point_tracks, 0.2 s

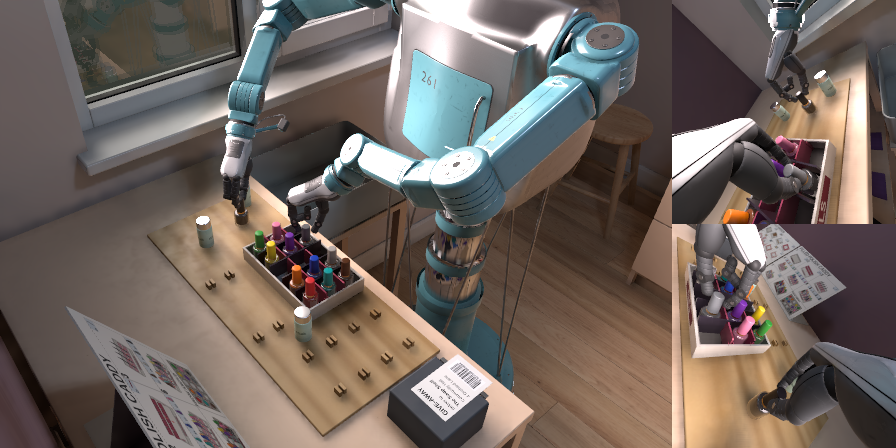R -214 -56 1372, -3 79 61, -28 58 -76, 6, tips 15 32 124, 16 63 125, 6 44 74. L -64 6 1288, -6 76 64, 100 6 3, 10, tips 14 -29 125, 16 -63 126, 7 -45 63. Base. Camera 922, 1 -76 -64
0: (235.1, 151.8, 1.298)
1: (241.3, 194.9, 1.382)
2: (236.6, 201.4, 1.361)
3: (0.015, 0.032, 0.124)
4: (0.016, 0.063, 0.125)
5: (0.006, 0.044, 0.074)
10: (306.4, 179.5, 1.211)
11: (311.8, 226.1, 1.288)
12: (297.5, 225.3, 1.288)
13: (0.014, -0.029, 0.125)
14: (0.016, -0.063, 0.126)
15: (0.007, -0.045, 0.063)
base: (0.000, 0.000, 0.000)

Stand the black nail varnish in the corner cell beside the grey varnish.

0: (235.2, 151.1, 1.298)
1: (241.1, 194.6, 1.381)
2: (236.9, 200.4, 1.363)
3: (0.015, 0.035, 0.123)
4: (0.016, 0.060, 0.125)
5: (0.006, 0.044, 0.073)
10: (306.0, 172.9, 1.197)
11: (315.2, 220.6, 1.275)
12: (293.6, 219.5, 1.274)
13: (0.015, -0.018, 0.125)
14: (0.016, -0.076, 0.126)
15: (0.007, -0.044, 0.067)
